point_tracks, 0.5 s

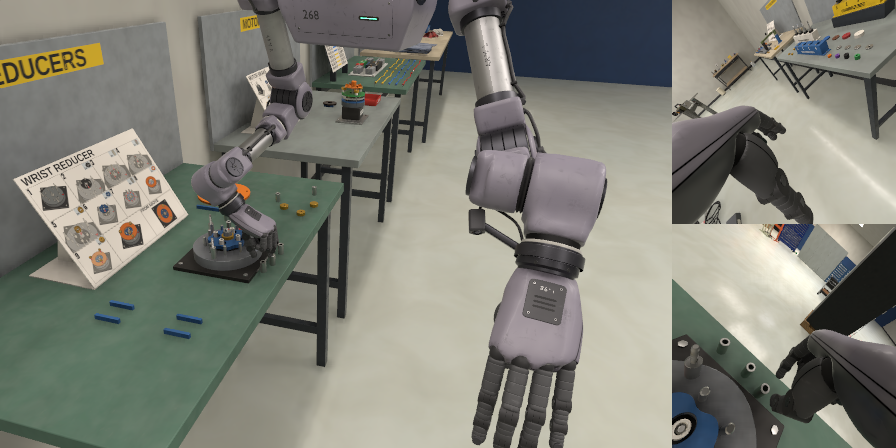R -185 73 1219, -2 89 46, 100 6 -7, 11, tips 15 28 124, 22 64 125, 5 44 75, -11 40 66, -27 38 59. L 173 180 515, -3 89 46, 42 -41 81, 96, tips 15 12 123, 26 -105 124, 5 -106 125, -16 -106 122, -40 -102 103. Base. Camera 692, 3 -89 -46
0: (258.4, 209.0, 1.164)
1: (254.6, 251.9, 1.221)
2: (267.0, 252.7, 1.218)
3: (0.015, 0.028, 0.124)
4: (0.022, 0.064, 0.125)
5: (0.005, 0.044, 0.075)
6: (-0.011, 0.040, 0.066)
7: (-0.027, 0.038, 0.059)
10: (522.0, 300.8, 0.460)
11: (506.5, 358.7, 0.562)
12: (490.1, 435.2, 0.468)
13: (0.015, 0.012, 0.123)
14: (0.026, -0.105, 0.124)
15: (0.005, -0.106, 0.125)
16: (-0.016, -0.106, 0.122)
17: (-0.040, -0.102, 0.103)
base: (0.000, 0.000, 0.000)

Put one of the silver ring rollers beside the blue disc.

0: (259.6, 218.0, 1.184)
1: (255.8, 259.8, 1.240)
2: (268.1, 260.6, 1.238)
3: (0.015, 0.027, 0.125)
4: (0.022, 0.065, 0.126)
5: (0.005, 0.043, 0.074)
7: (-0.027, 0.037, 0.059)
10: (522.0, 300.8, 0.460)
11: (506.5, 358.6, 0.562)
12: (490.2, 435.2, 0.468)
